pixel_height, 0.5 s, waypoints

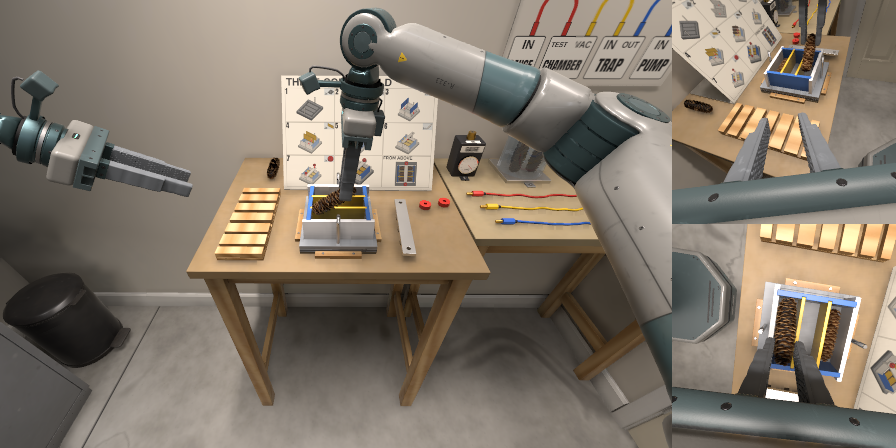R 20 320 486, -11 99 0, 0 0 100, 27. L -279 280 449, 74 57 35, 42 0 -91, 40. Base. Head 0 40. Camera 457, 0 65 76, 100 0 0

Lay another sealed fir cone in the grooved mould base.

R344205093500502501473 L182181177499500501500 B500500500 E499500
